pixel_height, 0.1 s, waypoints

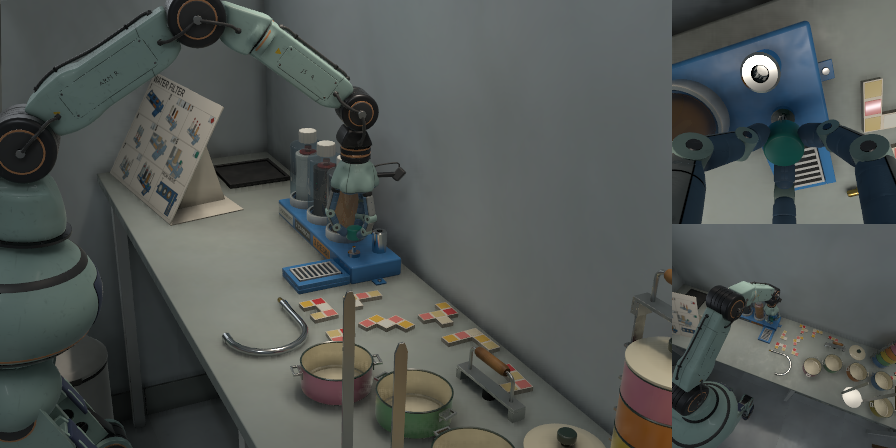R 42 678 1577, 0 100 0, -37 0 -93, 25, tips 0 -21 145, 18 11 145, -17 10 145. Base. Camera 777, 0 39 92, 100 -1 0

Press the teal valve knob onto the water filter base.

R353241072499500500485t500524487i469481478m530482478 B500499500
